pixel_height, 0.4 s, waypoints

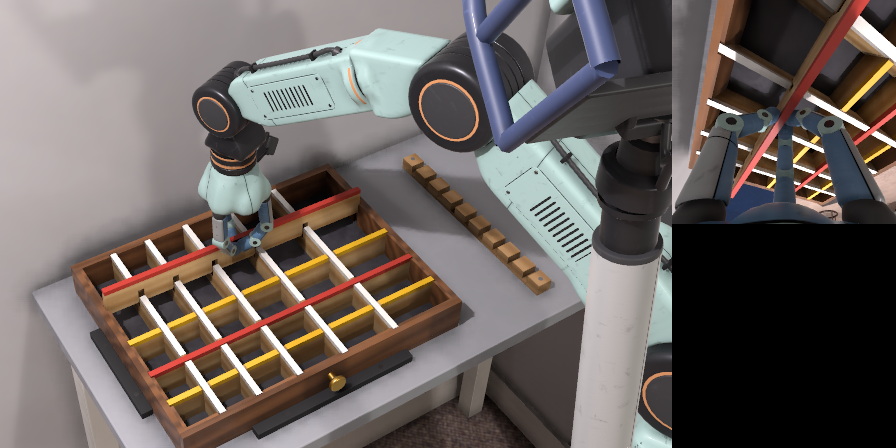R -105 1061 1070, -1 100 1, 53 1 -85, 2, tips 0 -13 145, 6 4 144, -4 4 145. Base. Camera 1137, 2 69 72, 100 -3 0

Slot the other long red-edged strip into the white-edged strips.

R236246066500500500526t500526483i473483475m528481473 B500500500
